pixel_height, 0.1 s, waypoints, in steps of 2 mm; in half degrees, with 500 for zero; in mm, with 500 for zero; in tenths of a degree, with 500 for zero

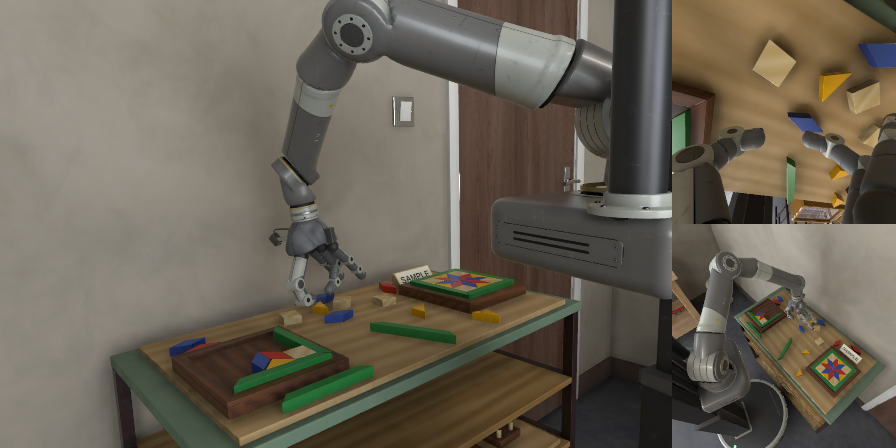R -46 308 1035, 14 99 0, 55 -8 83, 45, tips 0 -35 158, 30 124 157, 0 33 160, -30 125 156. Base. Camera 1182, -1 14 99, 100 5 0

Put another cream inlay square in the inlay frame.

R334286437499463510501t500500500i500500500m500500500r500500500 B500500500
